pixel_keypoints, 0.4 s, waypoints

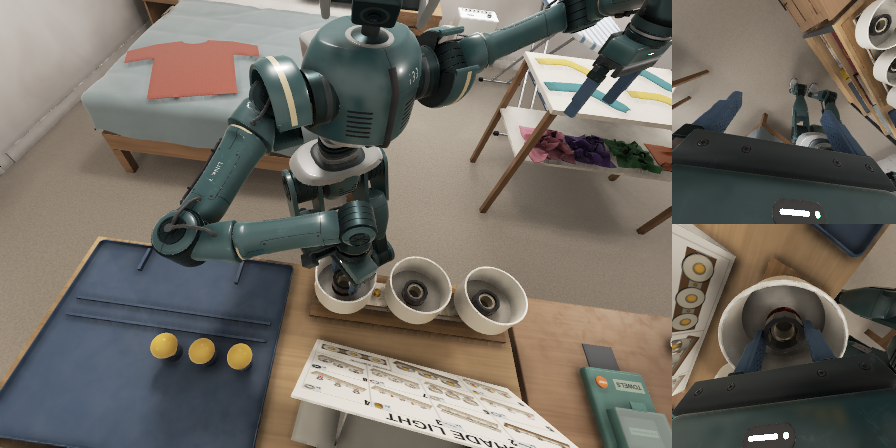R 20 121 701, -7 59 81, -57 -69 45, 51. L 507 -240 628, -7 58 81, -89 33 -32, 110. Base. Camera 736, 7 -58 -81

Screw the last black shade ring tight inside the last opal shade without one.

R515538501519603495498559505 L805223499 B500500500
